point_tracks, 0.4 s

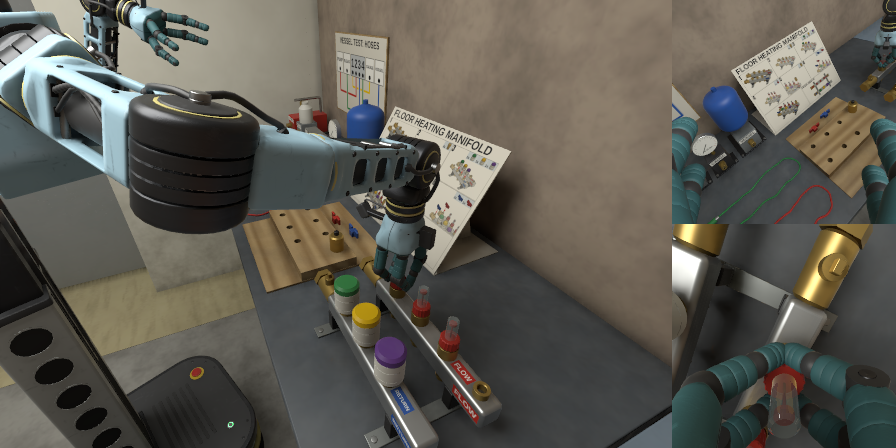R 110 97 604, 3 84 54, 66 -42 62, 0, tips 19 -5 129, 19 6 130, -19 5 129, -19 -5 129. L -356 -437 829, 90 42 9, -27 71 -65, 112, tips 19 66 131, 19 -66 131, -19 -66 131, -19 66 131. Base. Camera 514, -4 -84 -54
0: (402.8, 220.2, 0.539)
1: (394.4, 280.7, 0.598)
2: (400.7, 274.8, 0.610)
3: (0.019, -0.005, 0.129)
4: (0.019, 0.006, 0.130)
5: (-0.019, 0.005, 0.129)
6: (-0.019, -0.005, 0.129)
10: (140.8, 18.9, 0.818)
11: (172.2, 53.0, 0.786)
12: (202.2, 33.1, 0.872)
13: (0.019, 0.066, 0.131)
14: (0.019, -0.066, 0.131)
15: (-0.019, -0.066, 0.131)
16: (-0.019, 0.066, 0.131)
base: (0.000, 0.000, 0.000)

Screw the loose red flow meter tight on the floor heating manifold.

0: (402.8, 219.8, 0.538)
1: (391.9, 277.0, 0.604)
2: (403.4, 277.5, 0.602)
3: (0.019, 0.017, 0.116)
4: (0.019, -0.027, 0.105)
5: (-0.019, -0.027, 0.106)
6: (-0.019, 0.026, 0.106)
10: (140.6, 19.0, 0.818)
11: (172.0, 53.0, 0.786)
12: (201.9, 33.0, 0.872)
